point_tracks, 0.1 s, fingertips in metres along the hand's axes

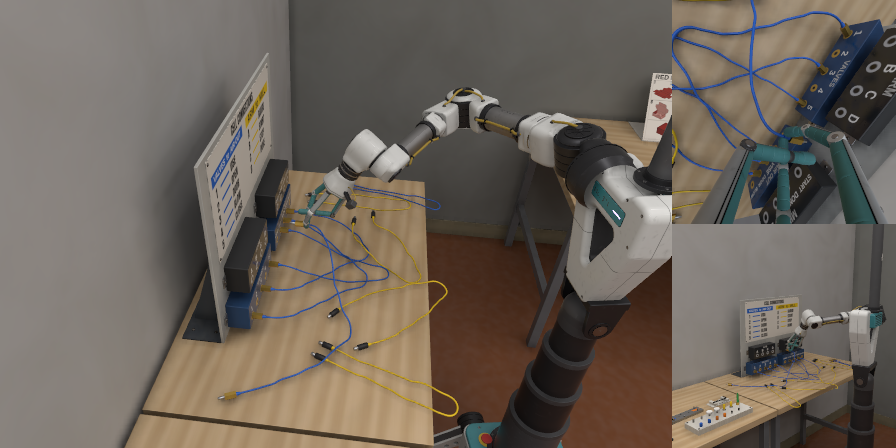R -77 0 1458, -52 65 56, -85 -47 -25, 24, tips 0 41 169, 7 2 199, -7 3 198. Base. Camera 1052, 3 -79 -61
0: (329.6, 194.0, 1.391)
1: (314.2, 226.6, 1.464)
2: (300.8, 219.3, 1.453)
3 thumb: (0.000, 0.041, 0.169)
4 index: (0.007, 0.002, 0.199)
5 middle: (-0.007, 0.003, 0.198)
base: (0.000, 0.000, 0.000)

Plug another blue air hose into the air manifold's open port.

0: (331.6, 202.5, 1.461)
1: (319.7, 234.8, 1.536)
2: (300.8, 224.6, 1.519)
3 thumb: (0.000, 0.041, 0.170)
4 index: (-0.023, -0.002, 0.186)
5 middle: (0.023, 0.002, 0.186)
